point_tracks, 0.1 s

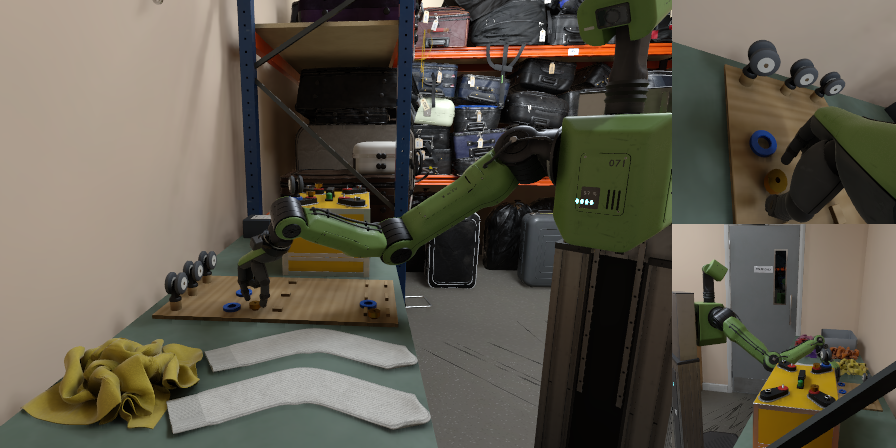R -183 167 934, 1 98 20, -75 -13 65, 24, tips 14 19 124, 15 74 125, 6 43 74, -10 40 66. Base. Camera 391, 0 -98 -20
0: (251.2, 245.7, 0.910)
1: (259.9, 299.7, 0.920)
2: (247.8, 294.8, 0.949)
3: (0.014, 0.019, 0.124)
4: (0.015, 0.074, 0.125)
5: (0.006, 0.043, 0.074)
6: (-0.010, 0.040, 0.066)
base: (0.000, 0.000, 0.000)

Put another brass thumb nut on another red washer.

0: (251.3, 249.1, 0.911)
1: (260.1, 302.9, 0.921)
2: (247.8, 298.0, 0.950)
3: (0.015, 0.019, 0.124)
5: (0.007, 0.043, 0.074)
6: (-0.010, 0.041, 0.066)
